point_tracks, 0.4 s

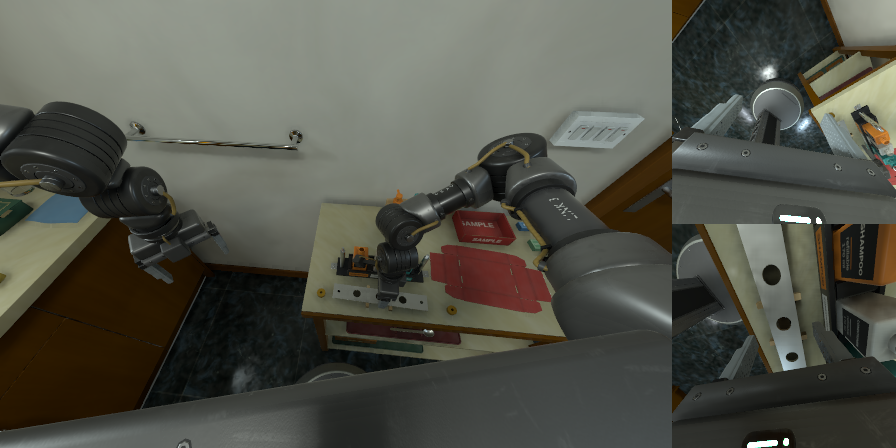R 139 201 673, 0 62 79, 14 -78 61, 77. L -304 83 490, 0 62 79, 81 -46 36, 110. Camera 1539, 0 -62 -79
0: (388.6, 271.9, 0.578)
1: (380.9, 305.9, 0.643)
2: (381.3, 274.9, 0.702)
10: (162.8, 228.0, 0.396)
11: (225.4, 246.2, 0.514)
12: (163.7, 277.2, 0.467)

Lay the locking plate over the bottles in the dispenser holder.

0: (385.7, 278.1, 0.609)
1: (378.7, 308.1, 0.677)
2: (379.3, 281.4, 0.729)
10: (162.8, 227.9, 0.396)
11: (225.3, 246.1, 0.514)
12: (163.7, 277.1, 0.467)
